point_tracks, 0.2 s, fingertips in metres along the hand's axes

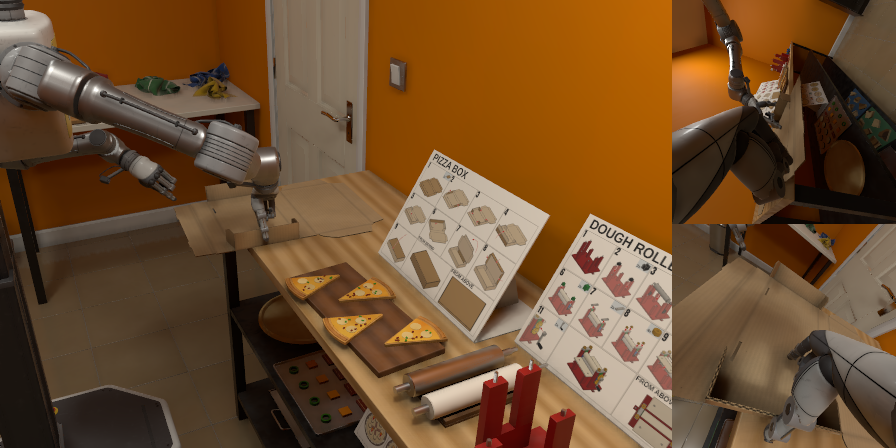R -199 17 1746, 5 96 29, -16 -28 95, 71, tips 9 -6 133, 16 115 133, 6 47 80, -11 43 71. L -486 -81 1916, 64 60 48, -56 -7 83, 0, tips 23 -48 86, 19 -51 134, 7 -47 80, -11 -43 71. Base. Camera 810, 0 -90 -44
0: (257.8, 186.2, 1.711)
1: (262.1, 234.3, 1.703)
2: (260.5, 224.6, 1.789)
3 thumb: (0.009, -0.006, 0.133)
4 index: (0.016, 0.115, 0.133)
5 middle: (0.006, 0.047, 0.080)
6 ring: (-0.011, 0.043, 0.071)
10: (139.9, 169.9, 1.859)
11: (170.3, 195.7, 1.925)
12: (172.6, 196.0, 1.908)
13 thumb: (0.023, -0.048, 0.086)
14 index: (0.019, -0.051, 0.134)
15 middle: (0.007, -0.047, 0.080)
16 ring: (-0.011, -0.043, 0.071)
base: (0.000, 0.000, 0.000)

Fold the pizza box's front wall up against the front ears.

0: (257.6, 192.2, 1.721)
1: (261.5, 239.1, 1.710)
2: (260.2, 232.9, 1.783)
3 thumb: (0.009, -0.005, 0.133)
4 index: (0.019, 0.110, 0.135)
5 middle: (0.007, 0.047, 0.080)
10: (133.4, 174.7, 1.849)
11: (167.3, 197.4, 1.912)
12: (168.9, 198.2, 1.895)
13 thumb: (0.023, -0.048, 0.087)
14 index: (0.018, -0.052, 0.135)
